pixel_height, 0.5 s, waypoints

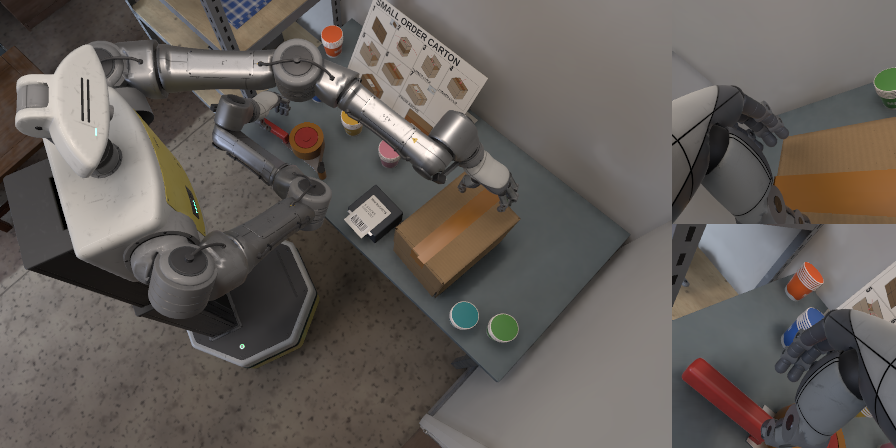R -284 1273 771, 11 99 -2, 51 -4 86, 50, tips 13 18 134, 25 84 135, 6 83 135, -11 84 131. L 272 1086 421, 1 100 -2, -91 2 41, 81, tips 11 -3 134, 25 -99 135, 7 -100 135, -12 -100 131. Base. Camera 1374, -7 95 32, 100 7 0

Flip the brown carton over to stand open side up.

R273122103499501502505t499497500i500504500m500504500r500504500 L481196288500500500499t500499500i500500500m500501500r500500500 B500500500
